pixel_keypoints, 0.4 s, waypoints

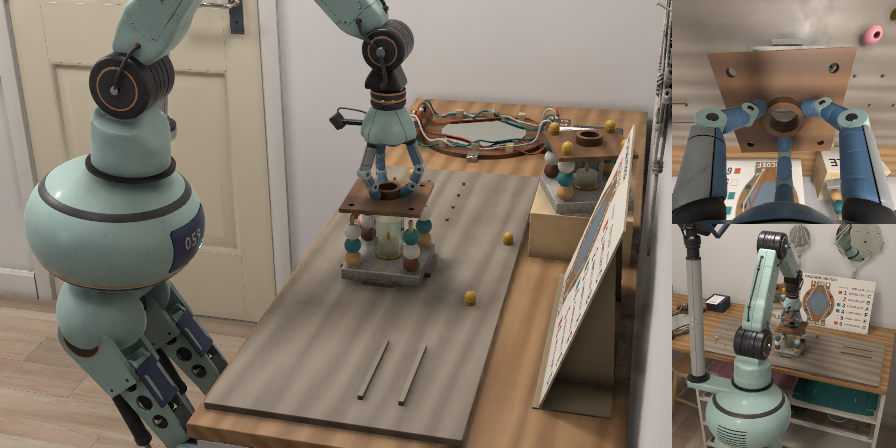R 91 -63 1787, 2 91 42, 73 -30 62, 42, tips 0 -30 146, 26 14 146, -24 15 145. Base. Camera 1640, -3 -91 -42

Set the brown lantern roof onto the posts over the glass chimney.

R552359507542463510561451505t500514495i481489491m516490493
